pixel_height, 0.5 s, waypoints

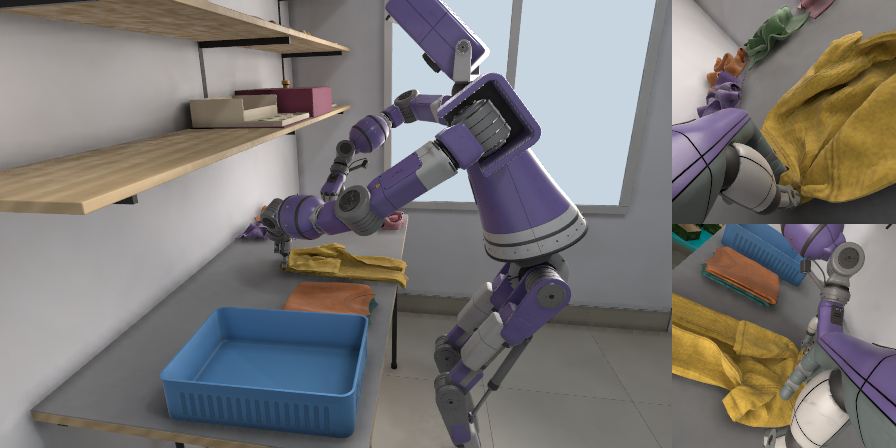R -16 439 1420, 0 100 0, -50 0 -87, 21, tips 15 22 124, 15 72 126, 6 44 74, -10 40 66. L -178 542 1245, -10 99 2, -2 1 -100, 0, tips 16 -37 126, 17 -52 126, 6 -45 62, -10 -43 55. Base. Camera 569, -1 32 95, 100 3 0

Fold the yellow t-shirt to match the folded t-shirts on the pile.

R339227086500522500502t500499500i500501500m500499499r500500499 L284263027t501476490i504523490m500500500r500500500 B500500500
